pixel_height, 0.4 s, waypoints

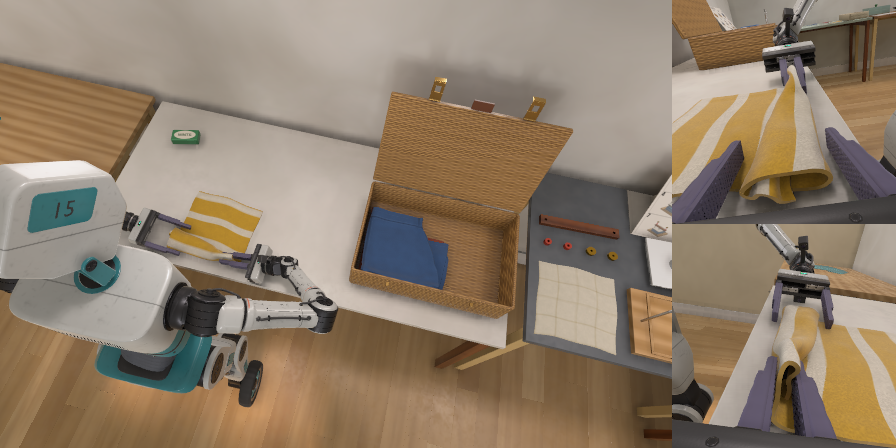R -361 1391 537, -93 27 23, 24 0 97, 17. L -525 1391 609, 93 28 -23, -24 0 -97, 96. Base. Camera 1412, 3 90 44, 100 -3 0

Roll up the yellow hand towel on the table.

R224257021500500500498 L181240021500500500494 B500500500
